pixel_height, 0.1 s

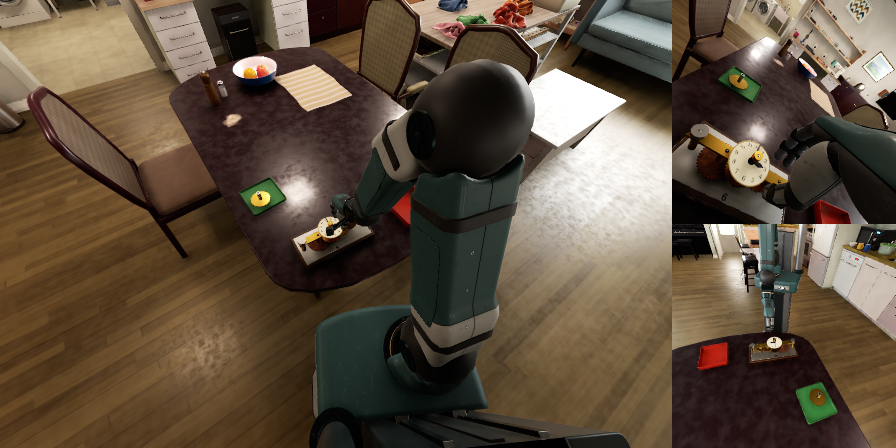R 15 675 447, -1 100 2, -33 -2 95, 34, tips 15 22 125, 24 71 125, 6 72 125. Base. Camera 863, 0 84 54, 100 0 0

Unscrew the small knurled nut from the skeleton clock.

R340219188500500500499t500500500i500500500m500500500 B510500526
